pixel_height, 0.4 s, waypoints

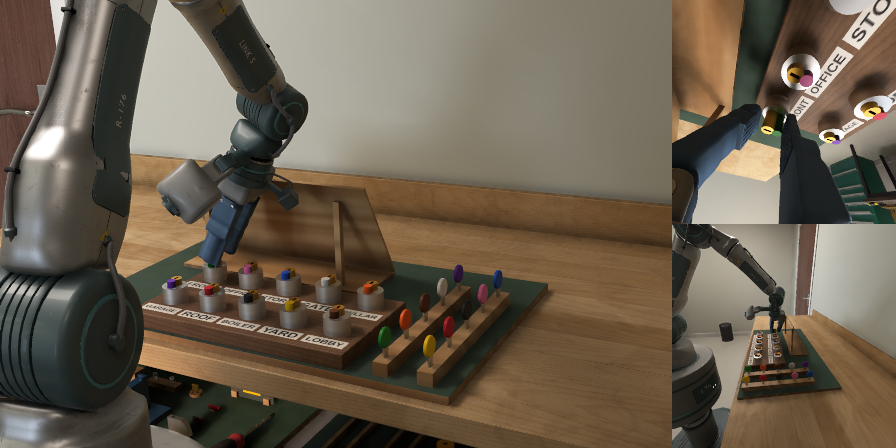R -202 419 1217, -43 89 14, -36 -3 -93, 30. Camera 498, -1 30 95, 100 5 0

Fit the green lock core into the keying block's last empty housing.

R210235106498500493500
